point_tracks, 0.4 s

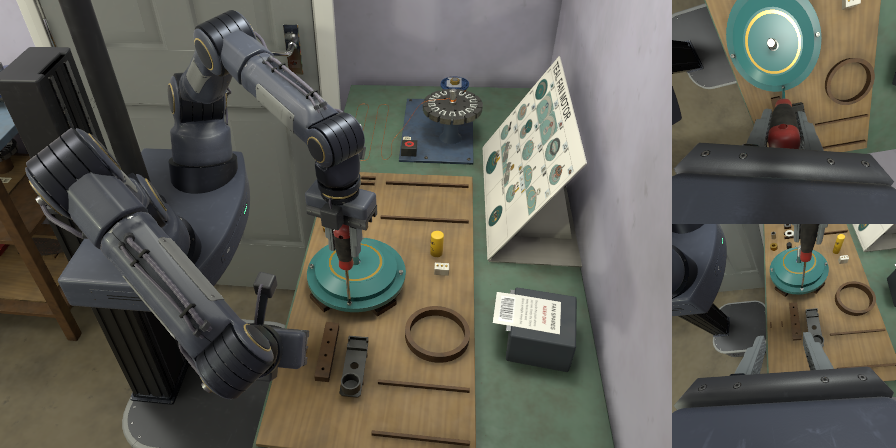R -81 172 943, 16 6 98, 98 6 -17, 50. L 15 38 1098, 7 75 66, 89 25 -38, 33. Base. Camera 958, -6 -75 -66
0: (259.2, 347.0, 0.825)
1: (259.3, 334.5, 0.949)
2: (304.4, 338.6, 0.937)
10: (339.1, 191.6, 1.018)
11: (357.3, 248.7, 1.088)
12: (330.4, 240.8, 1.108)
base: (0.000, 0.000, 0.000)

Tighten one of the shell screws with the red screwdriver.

0: (259.5, 347.0, 0.825)
1: (259.5, 334.4, 0.949)
2: (304.6, 338.6, 0.937)
10: (338.7, 192.9, 1.022)
11: (343.8, 249.7, 1.094)
12: (342.0, 242.0, 1.109)
